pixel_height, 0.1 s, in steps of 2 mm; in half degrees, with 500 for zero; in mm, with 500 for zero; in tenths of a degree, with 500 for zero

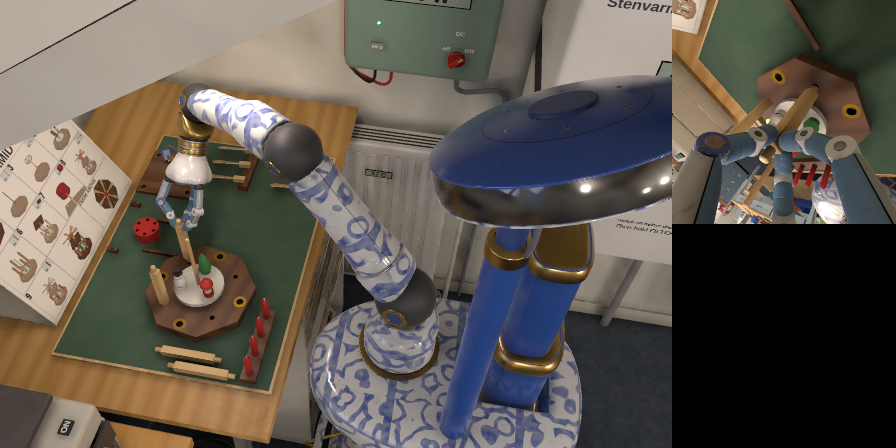R -315 1107 929, -19 84 -51, 96 28 10, 7, tips 0 -15 146, 4 1 141, -13 7 146. Base. Camera 2062, 0 77 64, 100 0 0

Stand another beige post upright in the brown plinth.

R182221478500500500493t499513493i500499499m512485491 B500500500
